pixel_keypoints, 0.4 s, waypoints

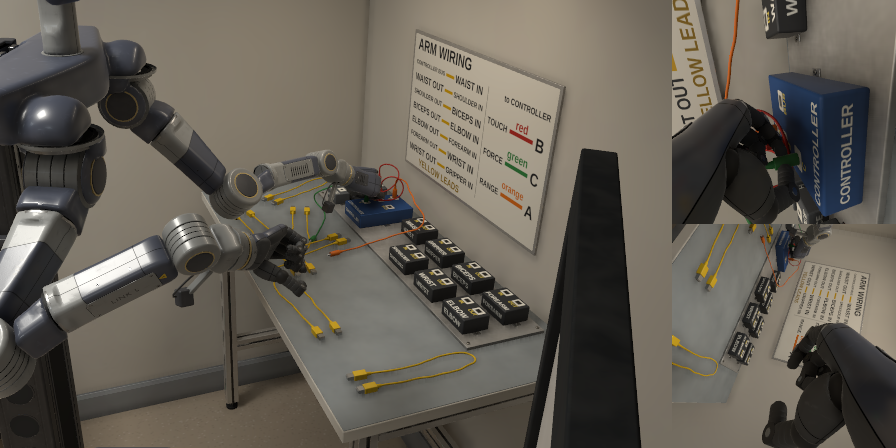R -46 92 1160, 83 49 27, -4 -44 90, 23, tips 16 20 106, 16 74 107, 7 43 74, -10 40 66, -22 39 60. L 87 -76 1966, 7 24 97, -99 -9 10, 3, tips 17 -34 106, 18 -57 109, 6 -45 63, -10 -44 56, -22 -42 51. Base. Camera 1637, 3 -90 -43

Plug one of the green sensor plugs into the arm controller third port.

R409529500471593498471571502t500500500i500500500m500500499r500500500l500500500 L526422487521443488535445487t499514501i498483499m500501507r500502506l501503503 B500500500
